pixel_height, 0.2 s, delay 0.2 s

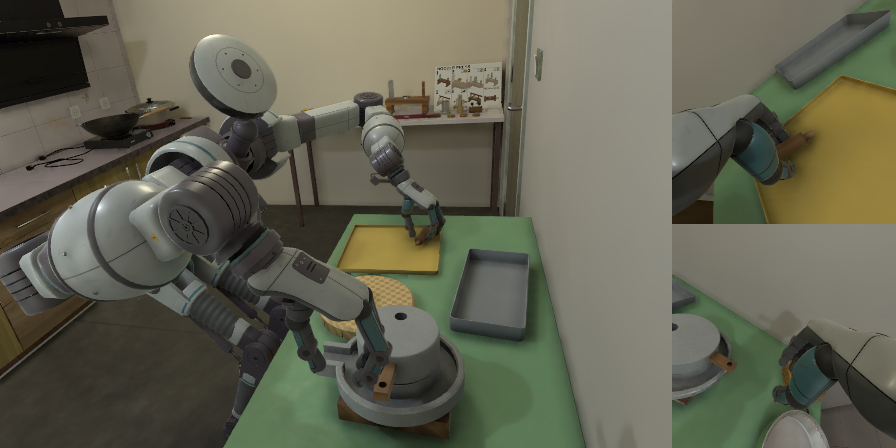R -38 400 449, 0 100 0, 96 0 -27, 37, tips 21 29 153, 30 87 154, 5 87 155. L 199 653 1281, -2 100 -5, -88 1 48, 36, tips 21 -30 153, 30 -87 154, 6 -86 154. Camera 678, -4 42 91, 99 10 0

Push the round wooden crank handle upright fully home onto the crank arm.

R338360277500500500501t500500500i500500500m500500500 L419232022500500500487t500493500i500507500m500508500
